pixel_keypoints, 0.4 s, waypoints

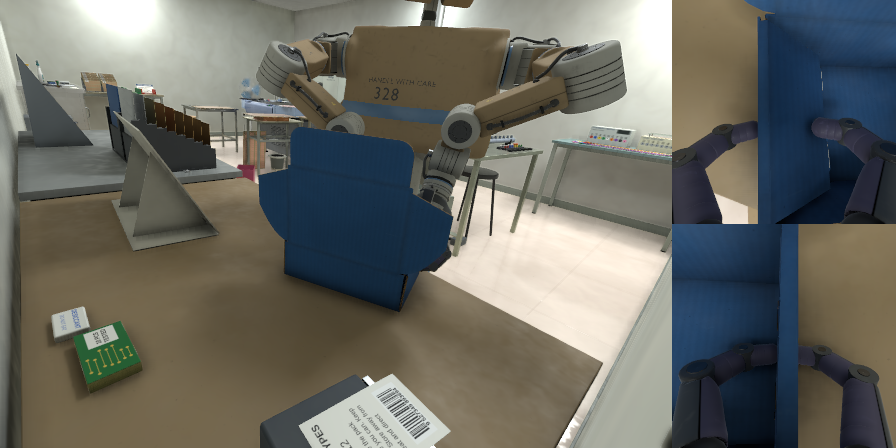R -71 71 723, -35 92 -19, -89 -27 37, 4, tips 0 -12 128, 0 9 129. L 134 81 642, -41 90 -16, -88 -34 32, 44, tips 0 33 131, 0 -28 131. Base. Camera 352, 8 -92 -38

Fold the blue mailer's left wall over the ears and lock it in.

R486478506469554504463550501t500511493i500480487 L585493504555574497582586498t500494498i500507498 B500500500
